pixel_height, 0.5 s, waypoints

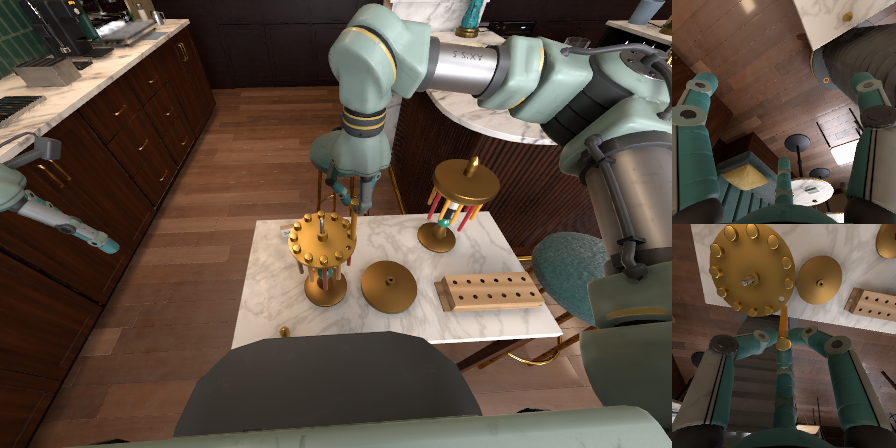R 39 335 338, 0 100 0, 96 0 -29, 13, tips 0 -16 146, 12 7 146, -12 7 146. L -415 301 207, 0 100 0, 100 0 6, 142, tips 0 82 147, 71 -41 147, -71 -41 147. Base. Camera 761, 0 76 64, 100 0 0

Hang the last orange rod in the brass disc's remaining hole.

R350210399500501501487t500511494i486490491m515492491 L049247460 B500500500
